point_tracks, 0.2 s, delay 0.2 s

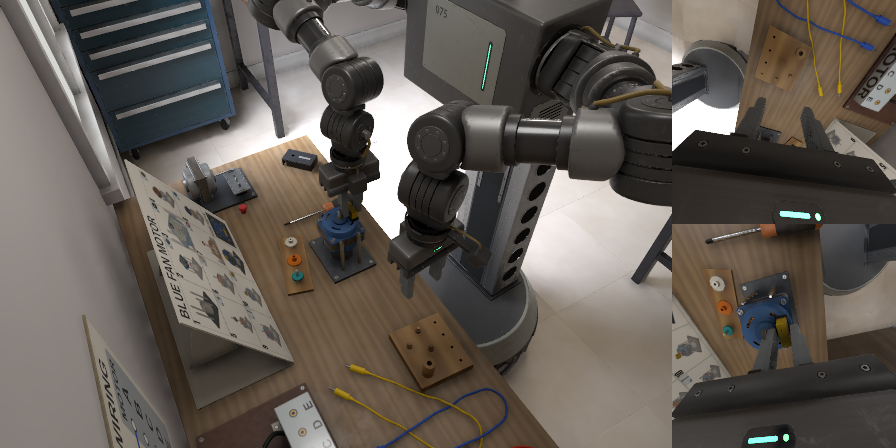R 31 -34 1056, 5 67 74, 89 -36 27, 19. L 140 93 835, 5 67 74, -82 45 -36, 50. Base. Camera 895, -5 -68 -74
0: (347.9, 162.3, 0.968)
1: (341.5, 209.8, 1.051)
2: (358.0, 203.1, 1.061)
10: (426.5, 231.6, 0.746)
11: (403.8, 290.6, 0.822)
12: (436.4, 269.7, 0.847)
base: (0.000, 0.000, 0.000)

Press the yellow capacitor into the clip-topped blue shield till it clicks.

0: (343.2, 141.9, 0.928)
1: (328.7, 196.2, 1.006)
2: (362.3, 183.0, 1.026)
10: (426.5, 231.7, 0.746)
11: (403.9, 290.7, 0.822)
12: (436.4, 269.8, 0.847)
